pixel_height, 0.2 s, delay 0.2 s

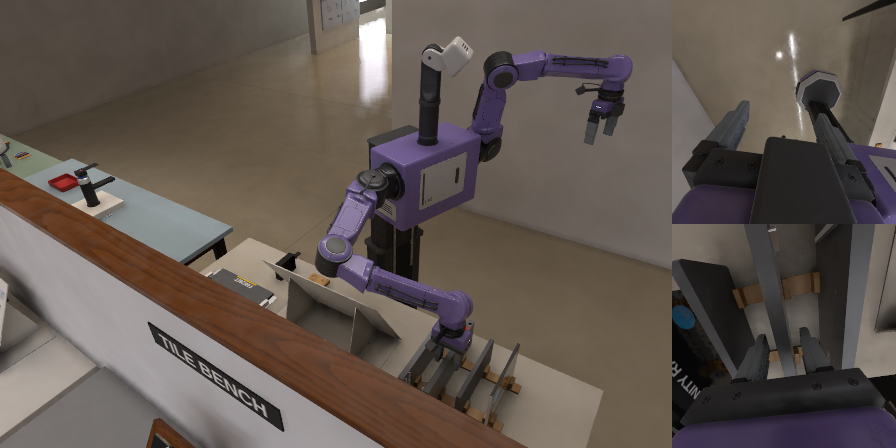R 246 1063 860, 0 100 1, -80 -1 60, 44. L 805 658 1396, 0 100 0, -83 0 -55, 94. Base. Camera 1157, -4 56 83, 100 6 0

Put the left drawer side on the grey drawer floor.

R447363079500500500500 B500500500
